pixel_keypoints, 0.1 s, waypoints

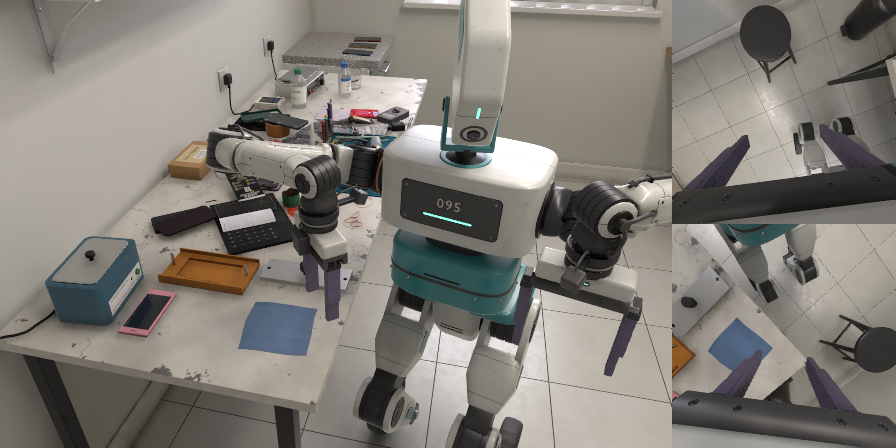R -27 141 1040, 1 84 54, 43 48 -76, 80. L 357 198 871, 1 84 54, -87 -26 41, 128. Base. Camera 854, -1 -84 -54

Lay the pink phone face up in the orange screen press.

R468531516466583517477633514 L740599500677663500774712500 B501500500
